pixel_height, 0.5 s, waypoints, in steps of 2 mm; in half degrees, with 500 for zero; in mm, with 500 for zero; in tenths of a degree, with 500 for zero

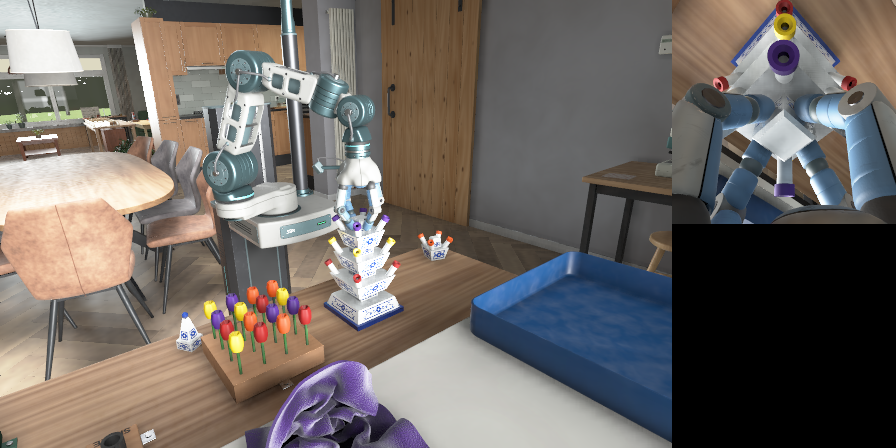R 43 322 952, 0 100 -1, 83 0 56, 30, tips 0 -24 157, 24 0 157, 0 25 157, -25 0 157. Base. Camera 1306, -2 32 95, 100 5 0

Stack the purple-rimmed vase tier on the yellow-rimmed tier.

R359220492500500500524t500487500i512500500m500511500r488500500 B500500500
